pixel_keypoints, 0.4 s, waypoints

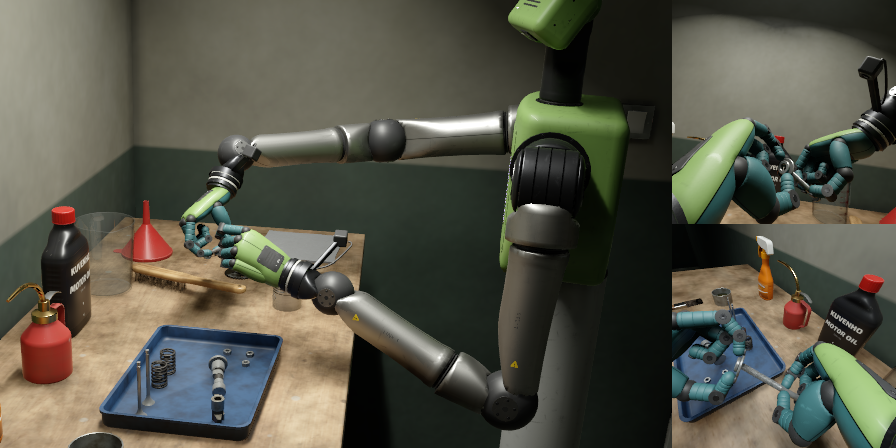R -226 64 1537, 24 96 -11, -84 15 -53, 0, tips 17 37 106, 19 54 107, 7 45 63, -10 43 56, -22 42 51. L -195 39 1486, -71 -1 70, 55 61 57, 10, tips 18 -29 107, 18 -63 109, 6 -45 62, -10 -42 56, -22 -42 51. Camera 686, 5 -95 -31

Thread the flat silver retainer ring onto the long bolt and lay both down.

R362457500t501507496i501493496m500500500r500500500l500500500 L430529497393536498385525503t500492496i502511494m500500500r500500500l501501501
